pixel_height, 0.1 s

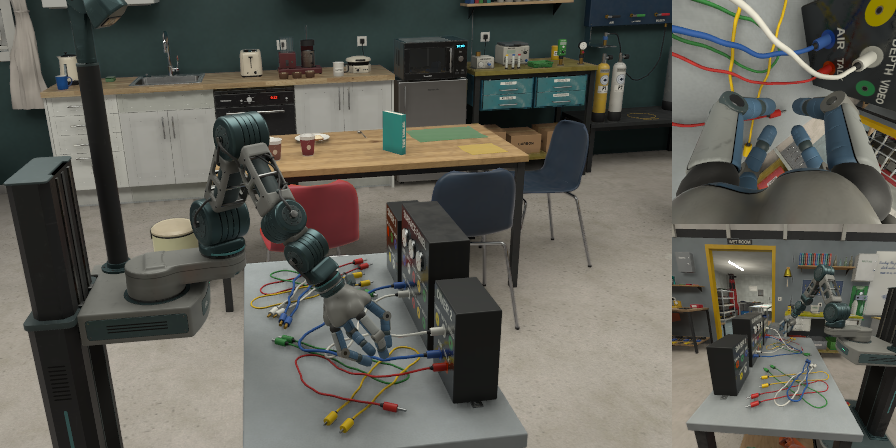R 60 749 1246, 53 84 -13, 41 -38 -83, 37, tips 0 -28 157, 28 0 157, 0 28 157, -28 0 157. Base. Camera 862, -1 35 94, 100 3 0

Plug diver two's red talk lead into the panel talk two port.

R378368098498506493501t500500500i501500500m500500500r500500500 B500500500
